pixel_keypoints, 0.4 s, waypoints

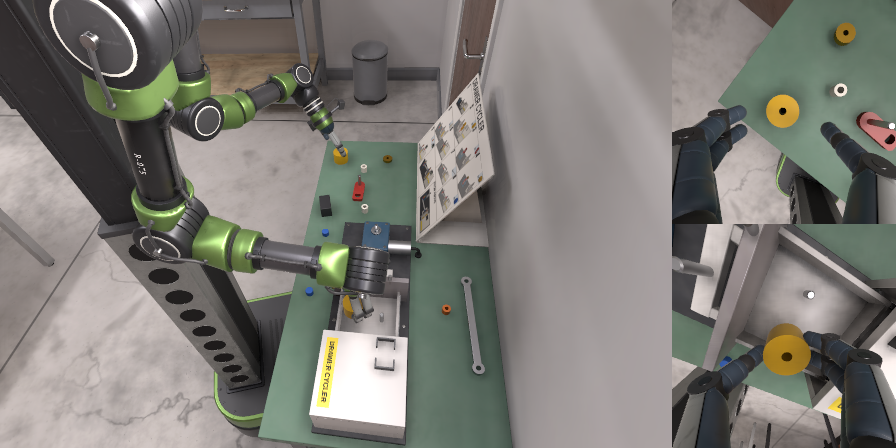R 39 175 908, 8 64 76, 43 67 -61, 38, tips 0 -27 145, 12 28 147, -12 30 147. L -2 -259 1296, 35 44 82, 44 70 -56, 82, tips 0 50 146, 12 -49 147, -12 -49 147. Base. Camera 901, -8 -64 -76

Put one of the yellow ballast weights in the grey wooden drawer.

R514571509512605502521627511t500523492i500479493m500479494 L484341500t500500500i500500500m500500500 B500500501
